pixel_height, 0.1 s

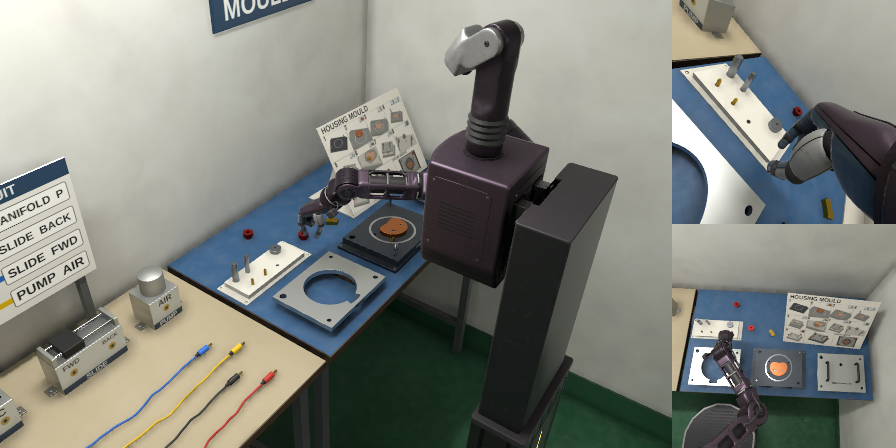R -70 949 1329, -2 100 1, -91 -2 41, 9, tips 12 24 105, 12 55 106, 5 37 62, -8 34 56, -18 33 50. Base. Camera 1070, 0 57 82, 100 0 0

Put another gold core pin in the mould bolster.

R305233123500503500501t500500500i500501500m500500499r500500500l500500500
